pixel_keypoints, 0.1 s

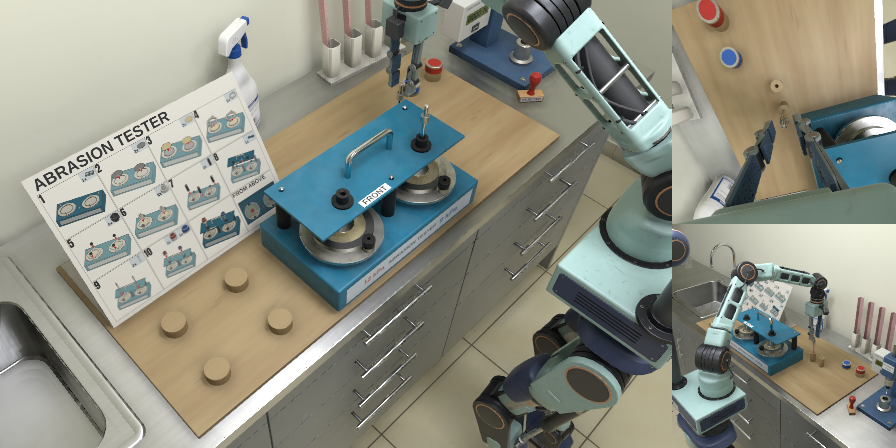R 142 -305 1351, -1 65 76, 69 55 -47, 34. Base. Camera 1002, 1 -65 -76

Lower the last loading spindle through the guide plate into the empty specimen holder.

R569226513555290512573306512
